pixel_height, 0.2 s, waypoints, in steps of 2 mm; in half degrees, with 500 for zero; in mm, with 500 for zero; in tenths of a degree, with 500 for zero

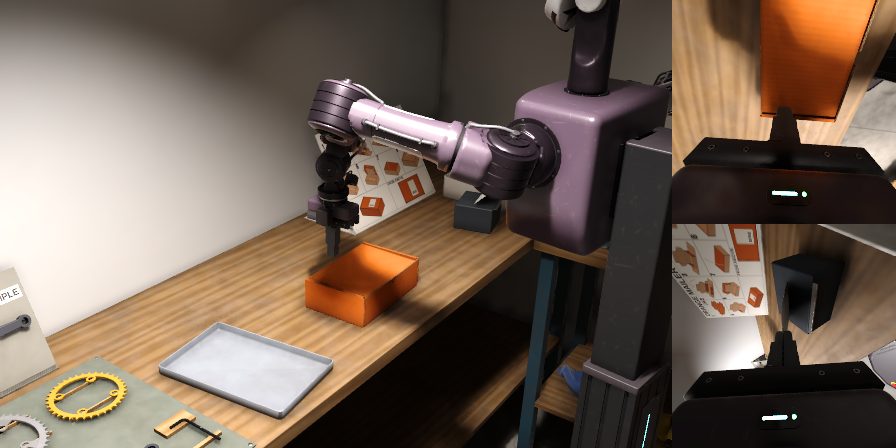R 491 771 2051, -84 54 1, 52 82 -24, 0. L -1 774 1599, 0 100 0, 82 0 -57, 0. Base. Camera 1770, 0 41 91, 100 -1 0

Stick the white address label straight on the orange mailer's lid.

R504174509500500500499 L332249497500500500501 B500500500
